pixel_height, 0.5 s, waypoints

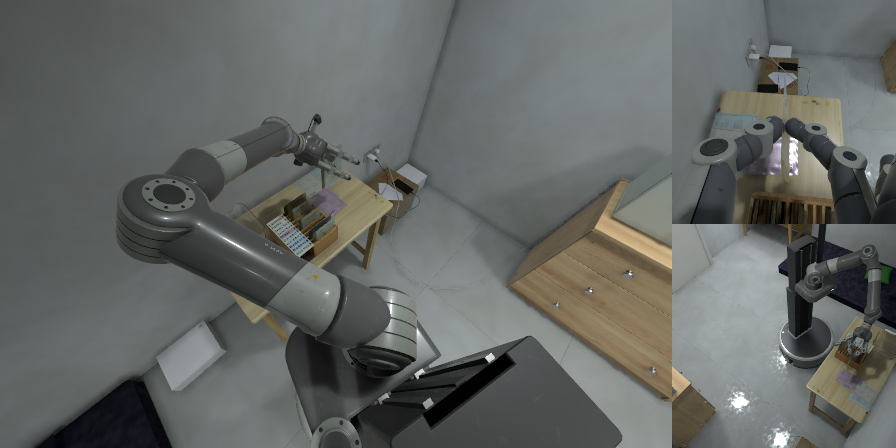R -28 595 733, 49 66 57, 73 5 -68, 0, tips 0 -11 177, 30 118 162, 0 11 180, -30 118 162. Base. Head -28 55. Camera 932, 0 82 57, 100 0 0

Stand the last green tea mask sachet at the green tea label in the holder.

R298173325490505509500t500504498i500500500m500493497r500500500 B500500500 E500500
